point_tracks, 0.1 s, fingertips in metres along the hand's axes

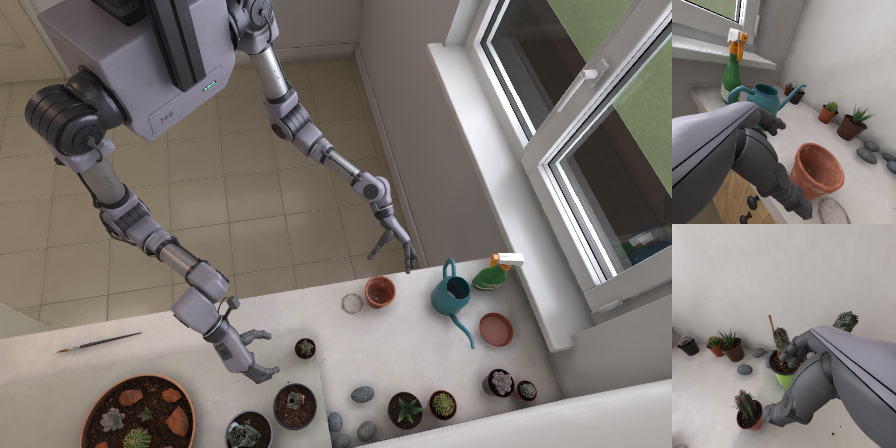R -161 312 1051, 61 21 76, 22 88 -42, 66, tips 15 6 125, 24 88 126, 5 88 125, -11 40 65, -27 38 59. L 159 115 1294, -30 94 14, -94 -32 9, 96, tips 15 12 123, 26 -105 124, 5 -106 125, -16 -106 122, -40 -102 103. Base. Camera 2114, 7 -46 -88
0: (228.7, 353.2, 0.960)
1: (265.5, 334.7, 1.069)
2: (271.2, 370.5, 1.033)
3 thumb: (0.015, 0.006, 0.125)
4 index: (0.024, 0.088, 0.126)
5 middle: (0.005, 0.088, 0.125)
6 ring: (-0.011, 0.040, 0.065)
7 little: (-0.027, 0.038, 0.059)
10: (401.5, 223.7, 1.278)
11: (369.9, 255.4, 1.299)
12: (407.1, 268.1, 1.289)
13 thumb: (0.015, 0.012, 0.123)
14 index: (0.026, -0.105, 0.124)
15 middle: (0.005, -0.106, 0.125)
16 ring: (-0.016, -0.106, 0.122)
17 little: (-0.040, -0.102, 0.103)
base: (0.000, 0.000, 0.000)

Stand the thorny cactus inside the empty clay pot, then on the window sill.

0: (243.0, 354.3, 0.985)
1: (275.7, 332.7, 1.097)
2: (285.5, 367.9, 1.060)
3 thumb: (0.015, 0.004, 0.125)
4 index: (0.024, 0.089, 0.126)
5 middle: (0.005, 0.089, 0.125)
6 ring: (-0.011, 0.039, 0.066)
7 little: (-0.027, 0.037, 0.059)
10: (401.4, 223.7, 1.277)
11: (369.7, 255.4, 1.299)
12: (407.0, 268.1, 1.289)
